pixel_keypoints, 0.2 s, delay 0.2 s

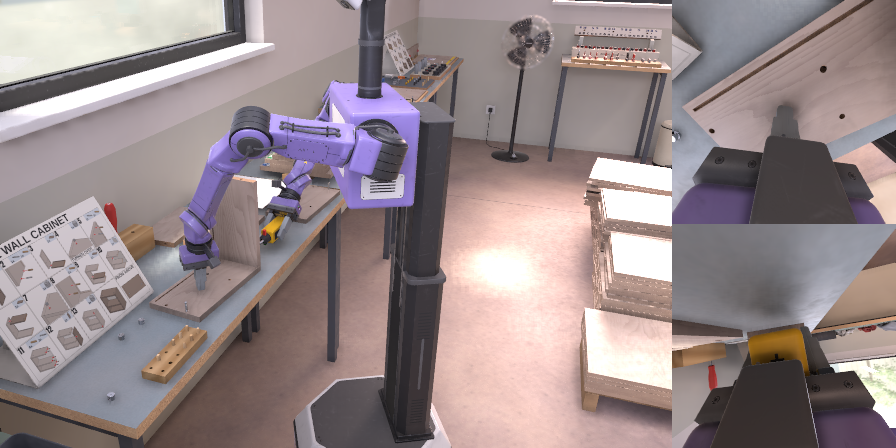R -199 30 1876, -35 83 -44, 91 19 -37, 46. L -368 163 1616, -10 83 55, 90 -16 41, 0. Base. Camera 1663, 1 -91 -42

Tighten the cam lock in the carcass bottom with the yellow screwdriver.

R450467498427512497443517499 L363540503368592503361595503 B500500500
